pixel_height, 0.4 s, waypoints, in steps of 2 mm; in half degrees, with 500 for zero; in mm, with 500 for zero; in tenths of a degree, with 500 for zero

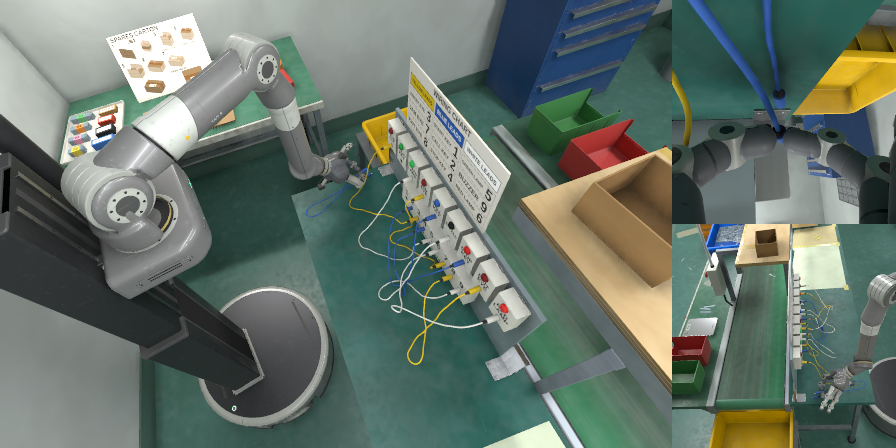R -34 981 871, 63 66 40, -44 -11 89, 5, tips 0 -18 159, 30 103 173, 0 9 161, -30 111 168. Base. Camera 1781, -11 83 54, 99 13 0

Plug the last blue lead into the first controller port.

R359170401500501500495t500511493i500503498m500485491r500488507 B500500500
